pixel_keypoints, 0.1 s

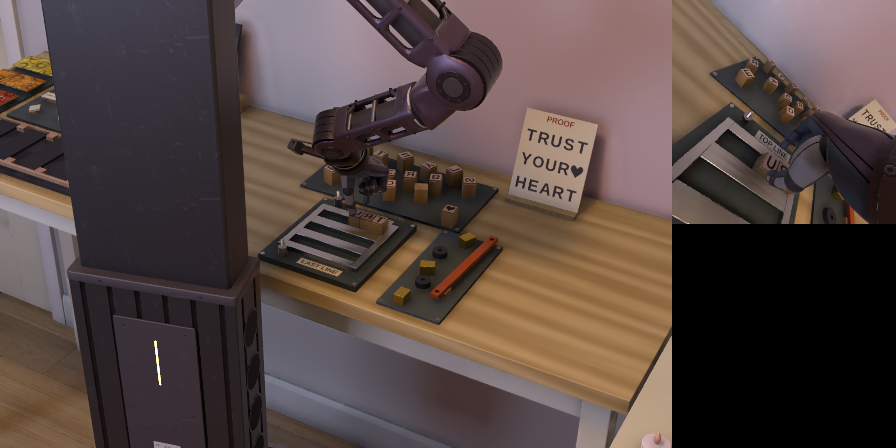R 40 -35 1889, 1 85 52, 53 -44 72, 19, tips 12 17 104, 12 62 106, 5 36 61, -9 34 52, -18 33 47. Base. Camera 1858, -1 -85 -53

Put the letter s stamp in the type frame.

R536364504527466504543451504t501499500i500500500m500500502r500500502l500500502 B500500500
